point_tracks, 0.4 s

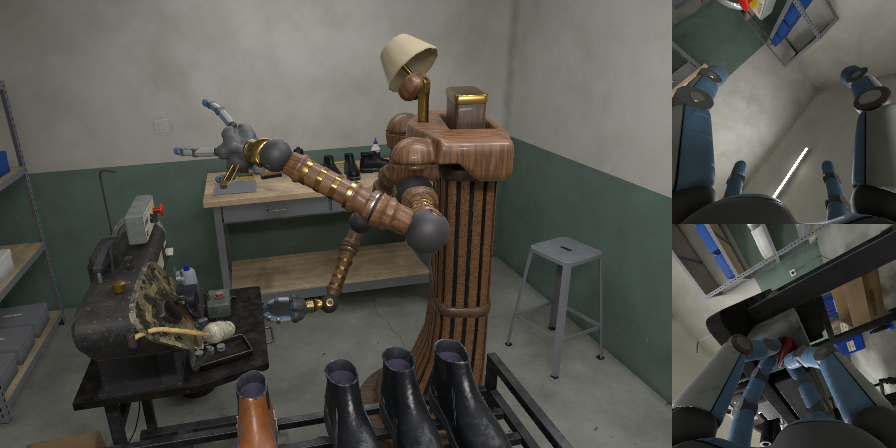R -309 389 2324, -98 9 -16, 18 63 -76, 23, tips 0 -19 179, 4 10 168, -6 24 179, -23 -8 179. L -347 -232 1487, -70 -22 68, -71 32 -63, 195, tips 0 110 179, 110 0 179, 0 -110 179, -110 0 179. Base. Camera 1823, -4 -93 -36
0: (292.4, 307.4, 2.343)
1: (265.0, 307.0, 2.341)
2: (265.8, 314.3, 2.308)
3: (0.000, -0.019, 0.179)
4: (0.004, 0.010, 0.168)
5: (-0.006, 0.024, 0.179)
6: (-0.023, -0.008, 0.179)
10: (237.2, 146.5, 1.406)
11: (178.8, 149.9, 1.419)
12: (243.9, 133.3, 1.555)
13: (0.000, 0.110, 0.179)
14: (0.110, 0.000, 0.179)
15: (0.000, -0.110, 0.179)
16: (-0.110, 0.000, 0.179)
base: (0.000, 0.000, 0.000)

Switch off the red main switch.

0: (292.4, 307.3, 2.343)
1: (265.2, 308.2, 2.335)
2: (265.7, 313.0, 2.313)
3: (0.000, 0.011, 0.159)
4: (-0.014, 0.000, 0.154)
5: (0.000, -0.016, 0.149)
6: (0.018, 0.000, 0.149)
10: (237.0, 146.6, 1.406)
11: (178.7, 149.9, 1.420)
12: (243.8, 133.4, 1.555)
